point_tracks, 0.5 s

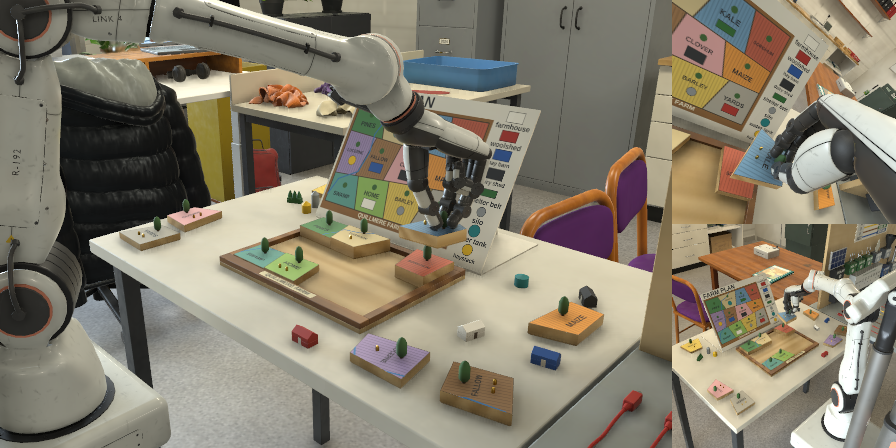R 170 -13 1037, 10 92 38, 86 -27 43, 3, tips 21 54 176, 34 78 178, 9 77 177, -15 61 80, -31 60 72. Base. Camera 1284, -1 -93 -35
0: (439.0, 142.2, 0.991)
1: (436.0, 216.8, 1.032)
2: (447.3, 213.1, 1.042)
3: (0.021, 0.054, 0.176)
4: (0.034, 0.078, 0.178)
5: (0.009, 0.077, 0.177)
6: (-0.015, 0.061, 0.080)
7: (-0.031, 0.060, 0.072)
base: (0.000, 0.000, 0.000)

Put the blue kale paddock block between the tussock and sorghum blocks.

0: (427.7, 139.0, 1.010)
1: (425.5, 211.8, 1.054)
2: (430.2, 207.1, 1.069)
3: (0.022, 0.062, 0.174)
4: (0.033, 0.073, 0.176)
5: (0.009, 0.073, 0.176)
7: (-0.030, 0.059, 0.073)
